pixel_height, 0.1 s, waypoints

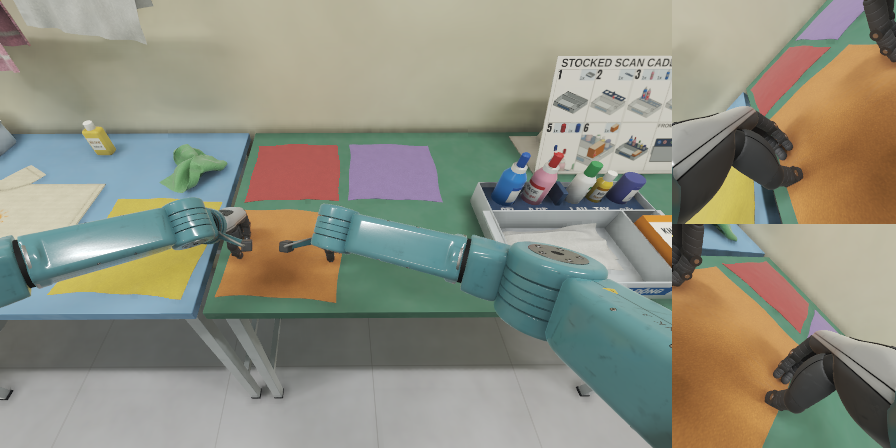R -10 561 421, 0 100 2, 5 -2 100, 21, tips 15 22 125, 21 57 126, 4 59 126. L -214 562 430, 0 100 1, -5 1 -100, 24, tips 15 -22 125, 21 -64 125, 4 -58 126. Base. Head 0 49. Camera 578, 0 75 66, 100 0 0

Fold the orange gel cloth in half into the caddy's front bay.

R331249011499500500481t501515497i500489497m500494497 L241246011499500500476t503473492i499516495m500508496 B500500500 E499500
